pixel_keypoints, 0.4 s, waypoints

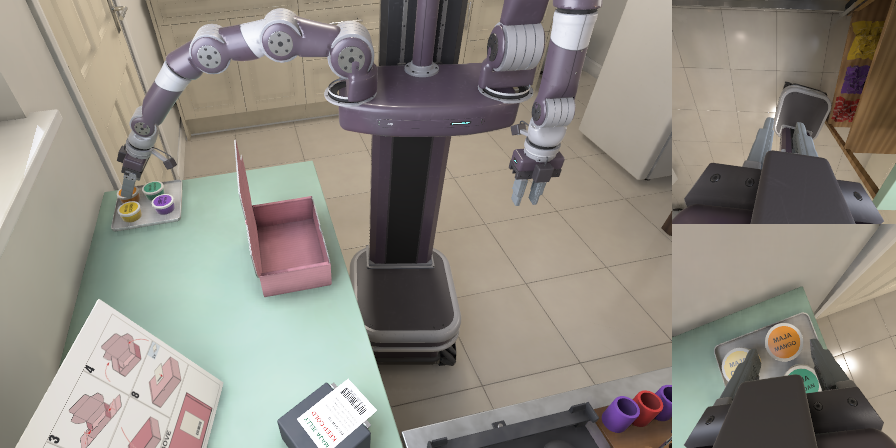R -583 -113 1281, -44 66 60, -3 -68 73, 72. L 437 -61 1040, 4 74 68, -100 7 -2, 30. Base. Camera 833, -3 -73 -68

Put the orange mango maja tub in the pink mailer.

R302403513290465513300435512 L700395500 B500500500
